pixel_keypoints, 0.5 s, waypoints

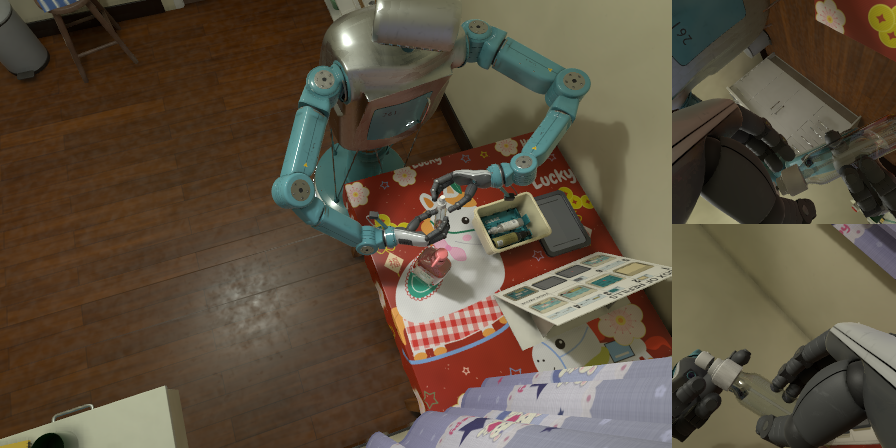R 297 -20 1219, 76 -64 12, 58 60 -55, 25, tips 15 26 124, 21 66 125, 4 66 125. L 299 -60 1180, -69 72 -7, 65 58 -49, 41, tips 15 -19 124, 22 -75 125, 4 -74 125. Base. Camera 2061, 3 -38 -93

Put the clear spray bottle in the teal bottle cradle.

R564514519599482498604493503t501518495i500488496m500494498 L620411518617471505594460498t500500500i500500499m500500500 B500500500
